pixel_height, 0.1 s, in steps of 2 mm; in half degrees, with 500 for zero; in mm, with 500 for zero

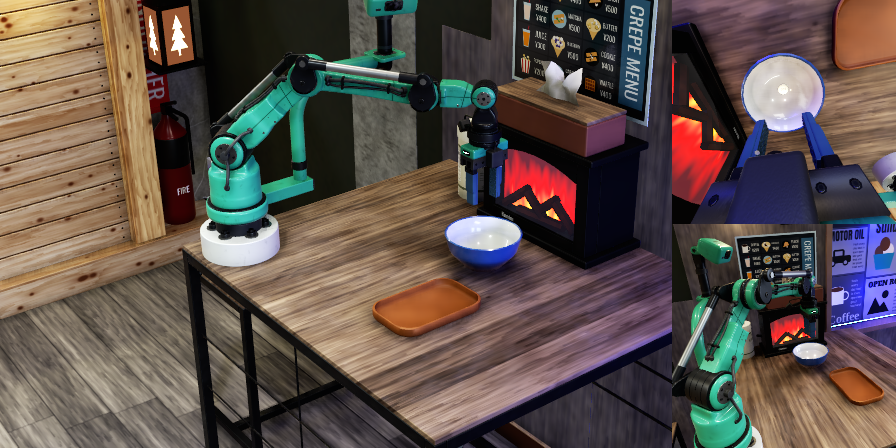R 218 808 1754, 0 100 0, -83 0 -56, 40. Camera 1694, -2 44 90, 100 4 0

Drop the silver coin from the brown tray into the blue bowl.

R483186449500500500500
